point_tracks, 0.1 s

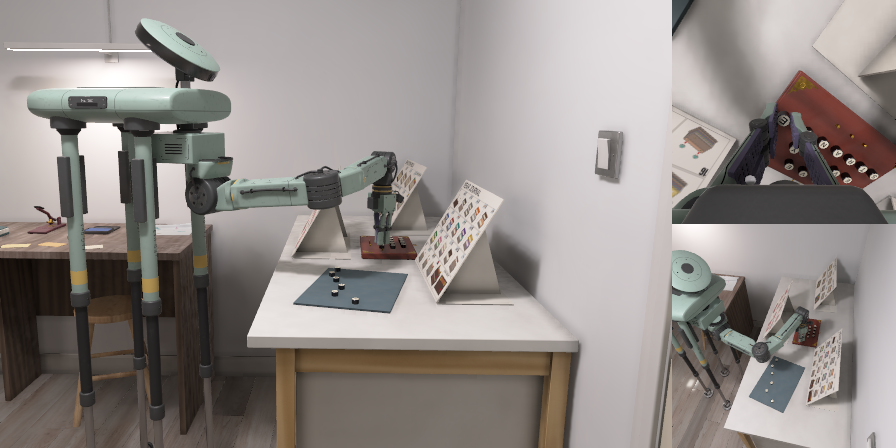R 144 46 1874, -2 98 18, -56 -16 81, 16. Base. Camera 462, 1 -98 -19
0: (380.7, 200.6, 1.852)
1: (383.1, 238.4, 1.859)
2: (376.2, 236.4, 1.889)
base: (0.000, 0.000, 0.000)

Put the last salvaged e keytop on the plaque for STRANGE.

0: (382.5, 201.0, 1.870)
1: (384.3, 238.2, 1.881)
2: (378.3, 236.6, 1.903)
